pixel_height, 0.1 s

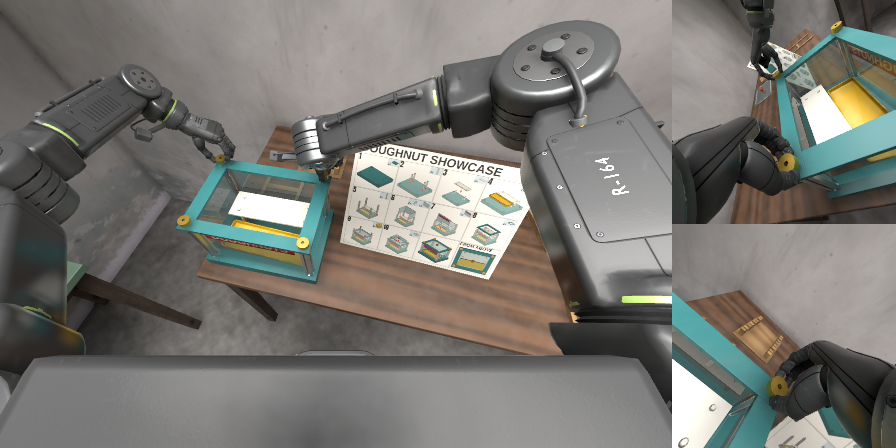R -29 459 423, 0 100 0, 19 0 98, 17, tips 11 25 104, 20 55 105, 5 53 105, -8 35 47, -18 35 43. L -296 460 477, 0 100 0, -100 0 -9, 17, tips 13 -24 104, 20 -54 105, 5 -55 105, -9 -36 47, -18 -35 42. Base. Head 0 58. Camera 668, 0 85 52, 100 0 0

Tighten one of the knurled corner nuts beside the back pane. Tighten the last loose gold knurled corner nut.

R323173210500495500485t502505499i500498500m500498499r500499501l500500500 L219157210500497500485t500496499i499503499m500503499r500500500l500500500 B500500500
